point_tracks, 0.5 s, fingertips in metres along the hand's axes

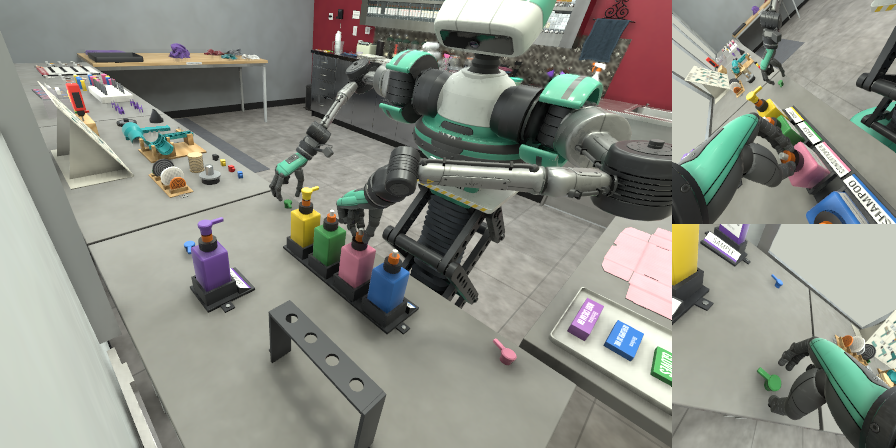R -157 -97 1094, -10 85 51, -86 18 -48, 48, tips 15 15 124, 23 78 126, 6 78 126, -10 40 66, -21 39 60. L 55 19 720, -5 82 57, 54 50 -68, 12, tips 15 -30 125, 24 -56 126, 6 -60 125, -10 -43 56, -22 -42 51. Base. Camera 561, 8 -84 -53
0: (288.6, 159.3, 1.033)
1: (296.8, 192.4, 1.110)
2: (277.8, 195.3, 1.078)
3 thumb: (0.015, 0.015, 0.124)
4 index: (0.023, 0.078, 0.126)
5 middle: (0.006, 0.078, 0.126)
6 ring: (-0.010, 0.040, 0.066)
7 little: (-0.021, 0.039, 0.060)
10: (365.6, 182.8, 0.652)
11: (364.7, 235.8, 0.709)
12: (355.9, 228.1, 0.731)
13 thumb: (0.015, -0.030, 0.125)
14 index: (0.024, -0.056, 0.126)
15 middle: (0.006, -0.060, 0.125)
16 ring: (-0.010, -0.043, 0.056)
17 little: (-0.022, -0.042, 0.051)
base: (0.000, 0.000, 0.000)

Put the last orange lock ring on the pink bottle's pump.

0: (288.3, 164.8, 1.043)
1: (294.0, 197.5, 1.117)
2: (280.3, 199.7, 1.093)
3 thumb: (0.015, 0.024, 0.124)
4 index: (0.023, 0.066, 0.126)
5 middle: (0.006, 0.068, 0.126)
7 little: (-0.022, 0.039, 0.060)
10: (365.7, 181.6, 0.651)
11: (365.8, 235.8, 0.706)
12: (354.9, 226.3, 0.733)
13 thumb: (0.015, -0.027, 0.125)
14 index: (0.023, -0.060, 0.126)
15 middle: (0.007, -0.064, 0.125)
16 ring: (-0.011, -0.042, 0.056)
17 little: (-0.021, -0.041, 0.052)
